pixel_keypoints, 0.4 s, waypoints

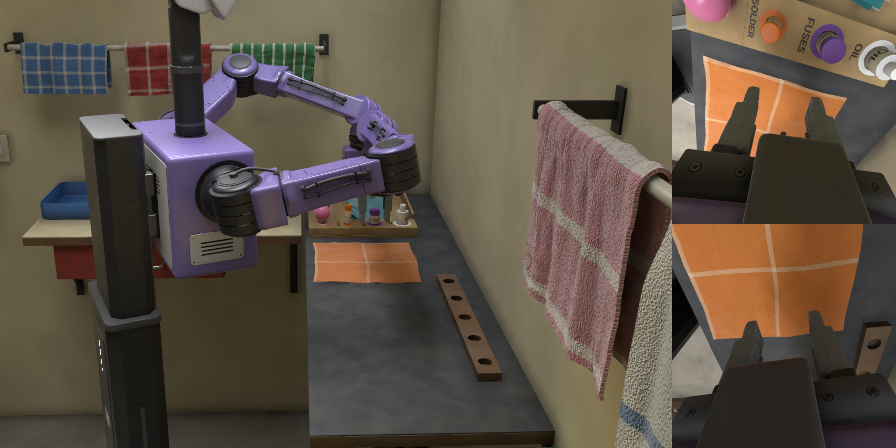R 91 -18 1815, -1 94 34, 99 -4 13, 48. L 65 -81 1987, -2 94 34, 99 -3 14, 48. Base. Camera 735, 1 -94 -34

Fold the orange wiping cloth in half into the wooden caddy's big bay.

R539415501523488500551487500 L525385500537452500511453500 B462502440
